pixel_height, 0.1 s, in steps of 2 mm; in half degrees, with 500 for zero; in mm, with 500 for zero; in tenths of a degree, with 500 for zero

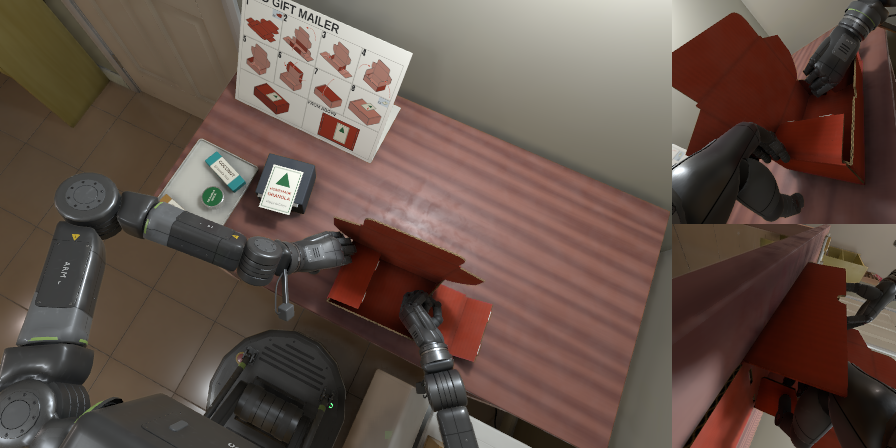R 221 943 115, 47 41 78, -86 1 51, 0, tips 15 36 106, 19 51 108, 7 45 63, -10 43 56, -22 41 51. L 1 902 178, 16 98 10, -95 18 -25, 47, tips 15 -11 124, 20 -66 123, 4 -80 125, -12 -83 121, -28 -85 109. Base. Camera 1870, 1 96 29, 100 -1 0

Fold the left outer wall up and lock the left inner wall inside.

R424293457503500499501t506523484i505479481r500500500l501500500 L336270479500521507515i511471502m500498501r500500501l500500500
